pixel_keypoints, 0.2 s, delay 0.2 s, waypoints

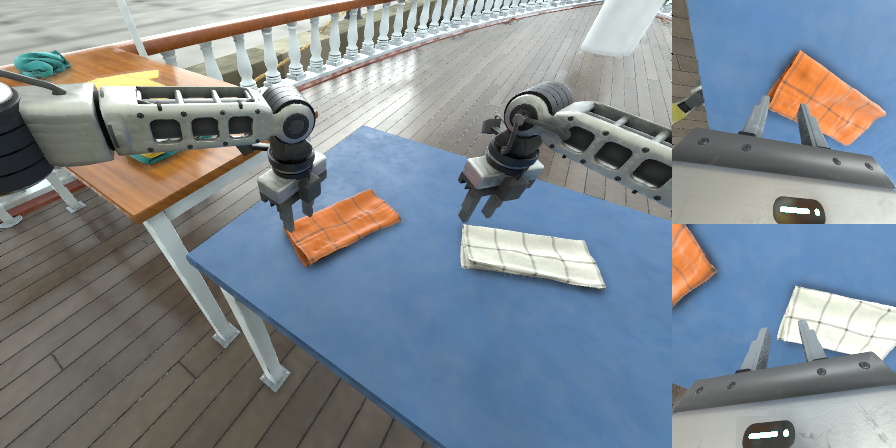R 269 -22 549, -1 63 77, 97 -17 16, 40. L -71 -13 541, -3 64 77, 63 -59 51, 40. Base. Head 2 45. Camera 1271, 0 -71 -71

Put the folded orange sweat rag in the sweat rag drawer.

R672412526627487523661490503 L454412544474477527447500531 B500500500
